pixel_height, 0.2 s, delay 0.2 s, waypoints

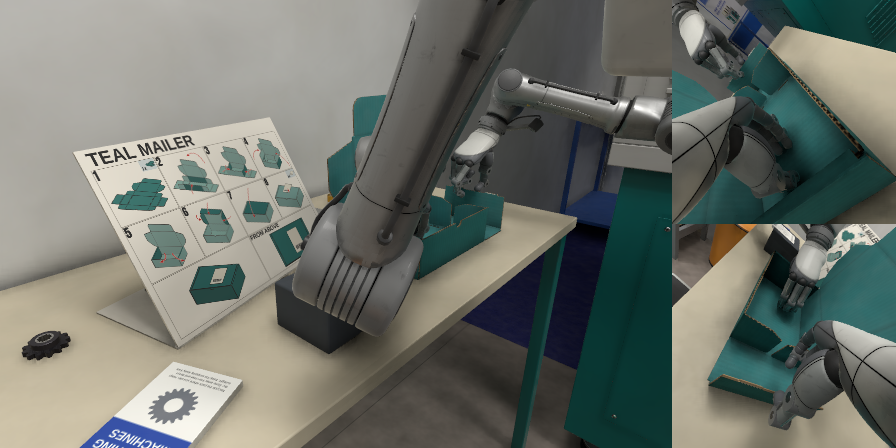R 317 295 969, 2 99 11, -86 7 -51, 20, tips 16 28 122, 17 81 123, 7 47 80, -11 44 72. L 136 351 796, -13 98 17, -72 2 -69, 31, tips 15 -27 134, 25 -74 136, 6 -74 135, -11 -75 131. Base. Camera 372, 0 36 93, 100 1 0

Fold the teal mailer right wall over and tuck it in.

R477178106495499509504t499495501i500501500m500500500r500500500 L403250008498500502509t500499500i503480501m500499500r500499500 B500500499
